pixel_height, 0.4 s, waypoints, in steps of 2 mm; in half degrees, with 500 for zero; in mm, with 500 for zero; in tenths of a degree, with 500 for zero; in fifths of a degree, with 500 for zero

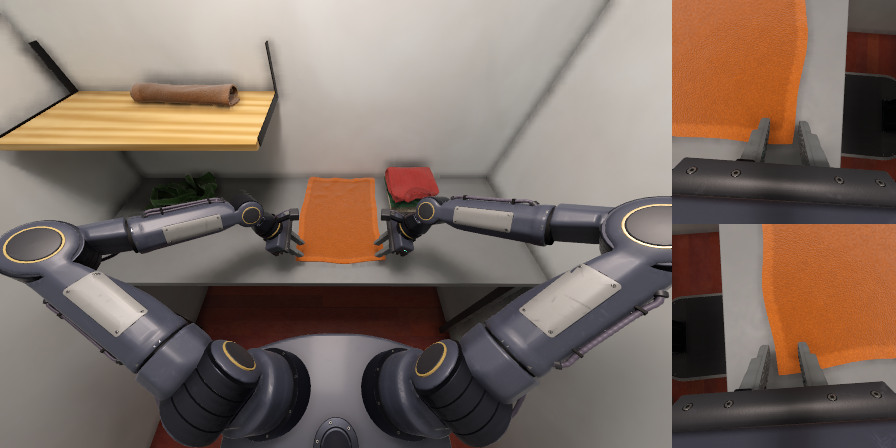R 135 606 374, -47 88 6, 2 -6 100, 32. L -115 605 374, 47 88 6, 2 6 -100, 32. Base. Head 0 52. Camera 1468, 0 79 61, 100 0 0

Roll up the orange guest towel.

R379253415494497540497 L300253416494504460497 B500500500 E501499
